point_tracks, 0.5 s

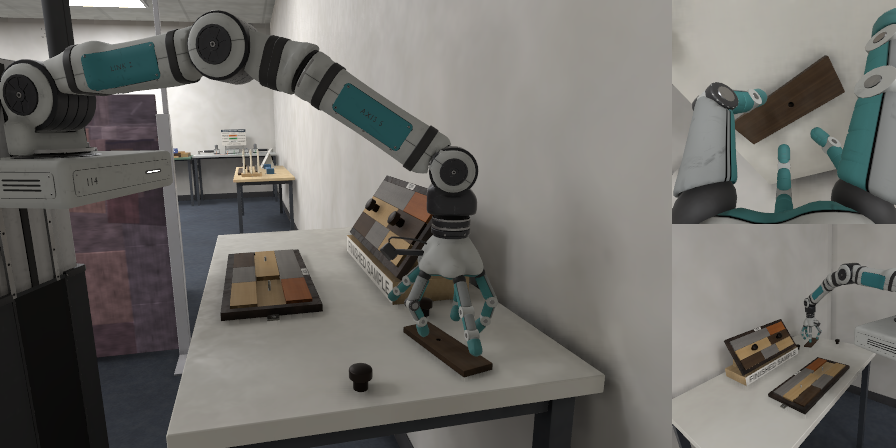R 184 163 744, 2 98 20, 92 -10 38, 74, tips 0 -45 147, 113 -37 129, 26 36 147, -26 36 147, -112 -36 130. Base. Camera 364, -2 -98 -21
0: (448.8, 251.4, 0.719)
1: (422.5, 326.9, 0.726)
2: (469.2, 316.6, 0.761)
3: (0.000, -0.045, 0.147)
4: (0.113, -0.037, 0.129)
5: (0.026, 0.036, 0.147)
6: (-0.026, 0.036, 0.147)
7: (-0.112, -0.036, 0.130)
base: (0.000, 0.000, 0.000)

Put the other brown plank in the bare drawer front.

0: (447.6, 263.4, 0.724)
1: (421.8, 338.5, 0.730)
2: (468.2, 327.5, 0.766)
7: (-0.114, -0.037, 0.128)
